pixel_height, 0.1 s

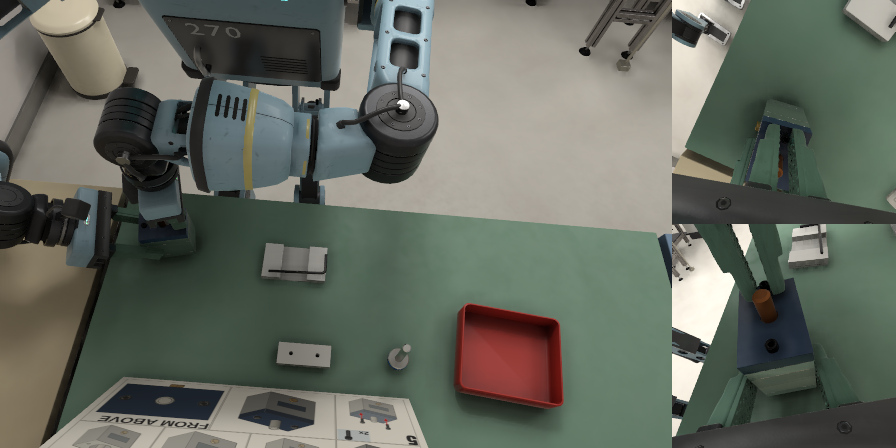R -259 709 336, 81 57 14, 17 0 -99, 48. L -210 654 346, 1 100 -2, 24 -2 -97, 10. Base. Camera 740, 5 89 46, 100 -5 0

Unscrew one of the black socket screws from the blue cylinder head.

R154236031500500500490 L177216085500499500496
